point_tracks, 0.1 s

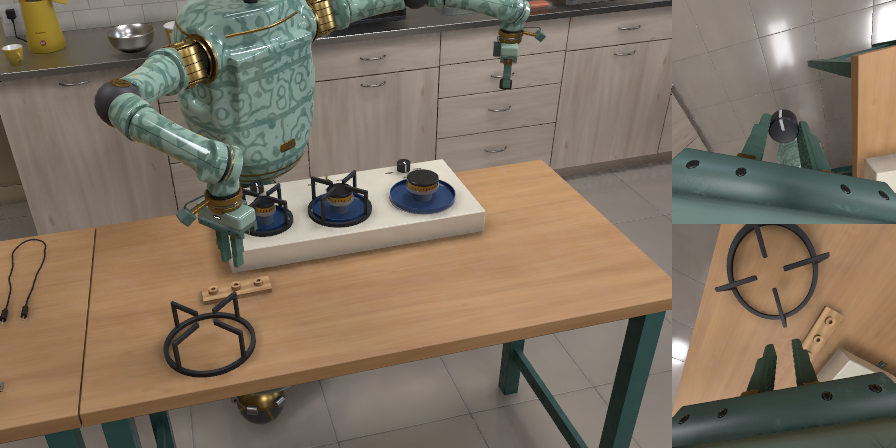R -205 66 1390, 3 84 54, -82 -29 50, 22. L 505 -423 2087, 4 85 53, -22 52 -82, 34. Base. Camera 947, -4 -85 -53
0: (224.0, 204.4, 1.326)
1: (239.1, 259.7, 1.380)
2: (223.3, 253.2, 1.401)
10: (509.2, 40.1, 2.023)
11: (505.2, 83.3, 2.064)
12: (505.6, 76.8, 2.109)
base: (0.000, 0.000, 0.000)

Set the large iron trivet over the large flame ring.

0: (209.8, 225.0, 1.310)
1: (225.7, 280.1, 1.365)
2: (209.6, 273.5, 1.385)
10: (509.3, 40.1, 2.024)
11: (505.3, 82.7, 2.069)
12: (505.7, 77.5, 2.105)
